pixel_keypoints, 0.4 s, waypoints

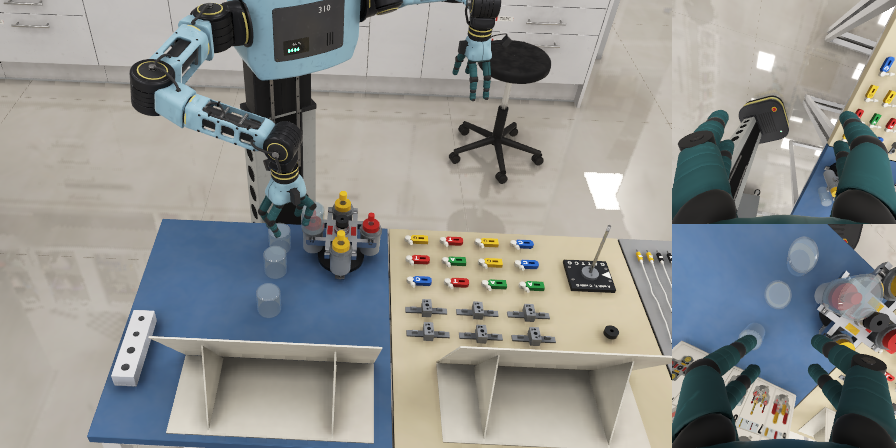R -110 -5 1490, -1 73 68, 85 -35 39, 56, tips 19 -36 131, 19 36 131, -19 36 131, -19 -35 131. L 362 -381 1767, -2 73 68, 21 67 -71, 112, tips 19 66 131, 19 -66 131, -19 -66 131, -19 66 131. Base. Camera 1226, 2 -73 -68

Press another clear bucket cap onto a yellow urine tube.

R429503493413564500450559487t500500500i500500500m500500500r500500500 L640227500641307500624269500 B500500500
